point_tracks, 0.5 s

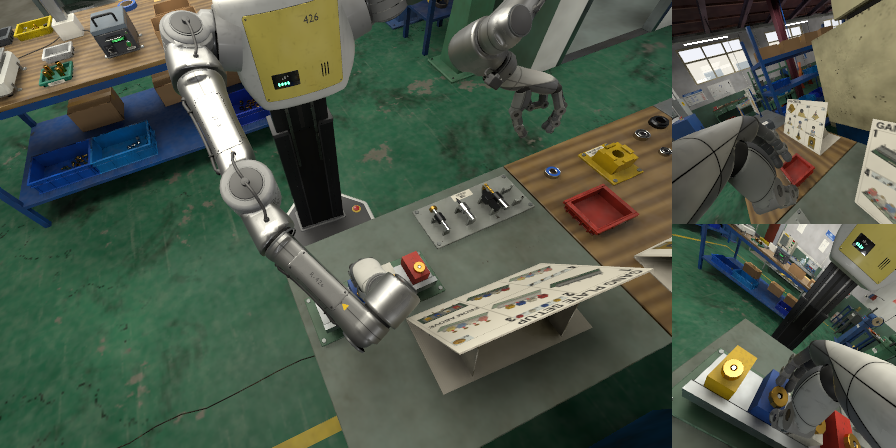R 68 164 808, 10 54 84, -34 -77 54, 33, tips 15 26 134, 26 75 135, 7 75 135, -11 45 68. L 435 -208 714, 33 72 61, -94 24 23, 33, tips 15 -26 134, 26 -75 135, 7 -75 135, -11 -43 71. Base. Camera 880, -9 -54 -84
0: (361.2, 269.2, 0.708)
1: (366.9, 299.3, 0.794)
2: (358.7, 280.5, 0.822)
3: (0.015, 0.026, 0.134)
4: (0.026, 0.075, 0.135)
5: (0.007, 0.075, 0.135)
6: (-0.011, 0.045, 0.068)
10: (536.8, 72.3, 0.642)
11: (521.6, 131.1, 0.720)
12: (547.8, 123.7, 0.708)
13: (0.015, -0.026, 0.134)
14: (0.026, -0.075, 0.135)
15: (0.007, -0.075, 0.135)
16: (-0.011, -0.043, 0.071)
base: (0.000, 0.000, 0.000)

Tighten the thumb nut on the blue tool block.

0: (361.0, 268.5, 0.707)
1: (372.6, 290.4, 0.803)
2: (351.4, 288.4, 0.811)
6: (-0.011, 0.044, 0.070)
10: (536.3, 71.9, 0.641)
11: (521.1, 130.9, 0.720)
12: (547.5, 123.4, 0.708)
13: (0.014, -0.027, 0.134)
14: (0.026, -0.076, 0.135)
16: (-0.011, -0.044, 0.071)
